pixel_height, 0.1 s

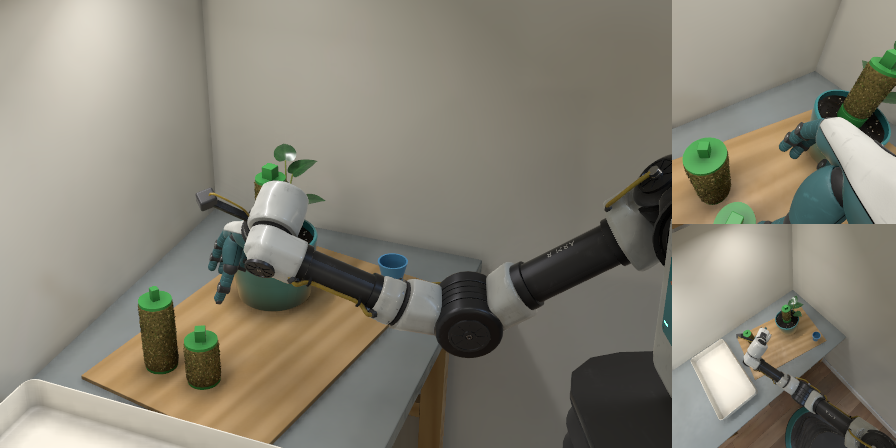R -187 826 1300, -40 91 -6, -13 1 99, 76, tips 15 1 124, 24 93 125, 6 93 126, -10 40 66, -21 39 60. Base. Camera 1002, 0 49 87, 100 0 0

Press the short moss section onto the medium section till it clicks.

R212302151500516508499t500500500i500500500m500500500r500500499l500500500 B500500500
